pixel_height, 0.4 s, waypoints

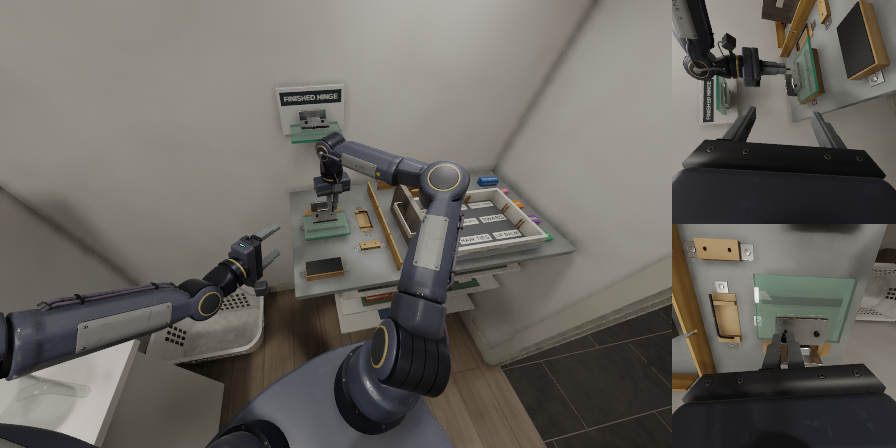R -12 546 577, 1 100 0, -95 1 -30, 8. L -165 482 371, 45 28 85, -14 96 -25, 80. Base. Head -29 48. Camera 654, 0 74 67, 100 0 0

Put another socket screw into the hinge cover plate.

R331206101500496500492 L274240172 B500500500 E502500
